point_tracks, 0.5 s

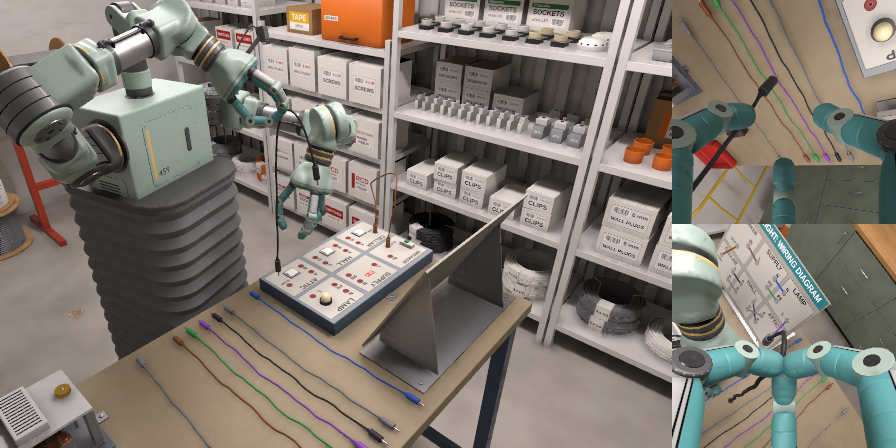R -97 -204 936, 77 58 27, -14 56 -82, 0, tips 0 -9 133, 6 4 133, -6 3 134. L -83 9 1108, -29 94 18, 61 4 79, 49, tips 0 33 146, 28 -16 146, -29 -16 147. Base. Camera 841, -1 -86 -50
0: (229.3, 70.3, 0.904)
1: (283.8, 111.0, 0.945)
2: (281.4, 115.1, 0.928)
3: (0.000, -0.009, 0.133)
4: (0.006, 0.004, 0.133)
5: (-0.006, 0.003, 0.134)
10: (312.5, 175.0, 1.087)
11: (307.6, 227.8, 1.136)
12: (286.4, 226.8, 1.081)
13: (0.000, 0.033, 0.146)
14: (0.028, -0.016, 0.146)
15: (-0.029, -0.016, 0.147)
base: (0.000, 0.000, 0.000)

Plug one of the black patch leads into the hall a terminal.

0: (229.3, 69.8, 0.906)
1: (283.6, 110.3, 0.948)
2: (281.3, 114.4, 0.932)
3: (0.000, -0.002, 0.129)
4: (-0.001, -0.001, 0.127)
5: (0.004, -0.002, 0.127)
15: (-0.029, -0.017, 0.146)
